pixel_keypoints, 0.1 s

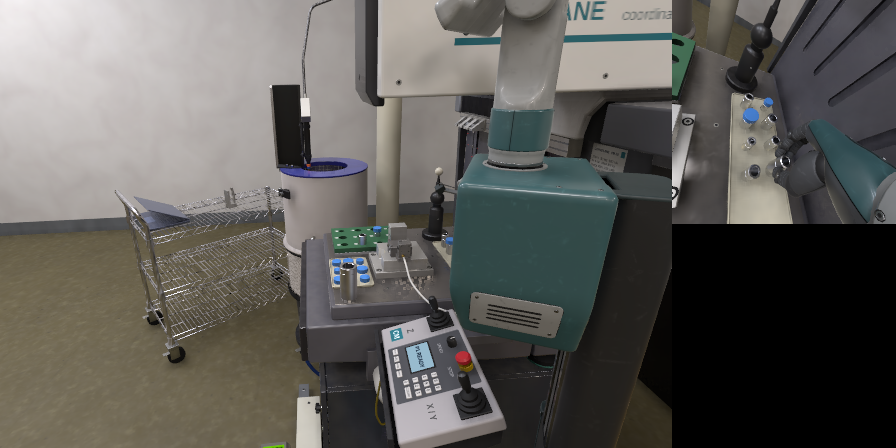R 429 39 1233, 3 93 36, 51 -32 80, 12, tips 16 34 123, 24 61 124, 7 62 125, -10 41 58, -21 41 53. Base. Camera 610, -3 -93 -36

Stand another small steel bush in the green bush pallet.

R622457534618511537619508528t501513496i499494498m500493497r499501498l500500499
